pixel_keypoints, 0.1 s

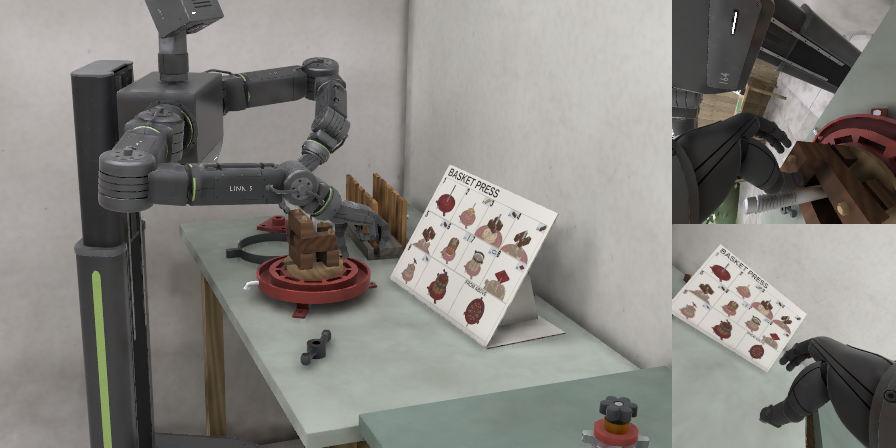R 50 43 1887, 21 87 45, 92 -33 20, 59, tips 12 4 105, 20 75 105, 6 75 106, -9 34 55, -18 33 50. L -87 -38 2236, 12 99 -10, 95 -8 31, 34, tips 13 -16 105, 20 -62 105, 6 -63 106, -8 -34 53, -19 -34 48. Base. Camera 847, 1 -95 -31

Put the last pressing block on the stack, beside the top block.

R513449500506544500546521500t500500500i500500500m500500500r500500499l500500500 L455362494473441496453443495t500500500i500500500m500500500r500500502l501501502
